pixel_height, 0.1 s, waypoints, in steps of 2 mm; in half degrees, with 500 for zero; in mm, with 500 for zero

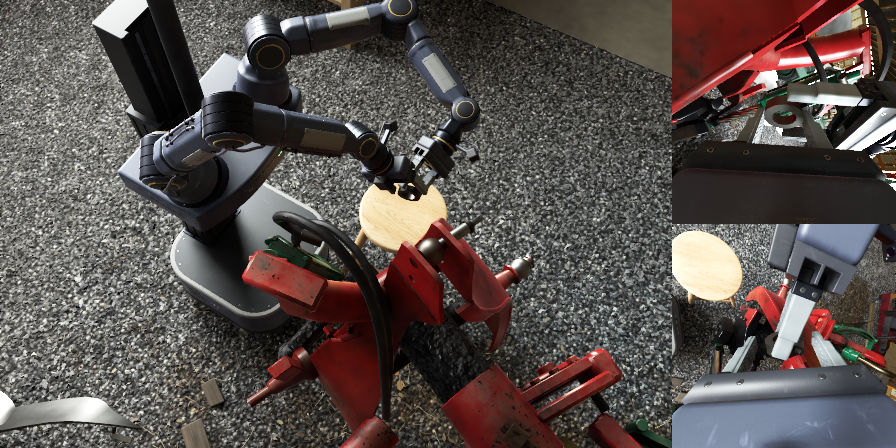R 140 1341 769, 53 85 -5, 79 -52 -33, 79. L 148 1351 773, -61 33 -72, -53 -84 6, 54. Camera 2349, -2 89 45, 100 2 0

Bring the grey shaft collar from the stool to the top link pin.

R408190501499501500500 L409188500501500500490
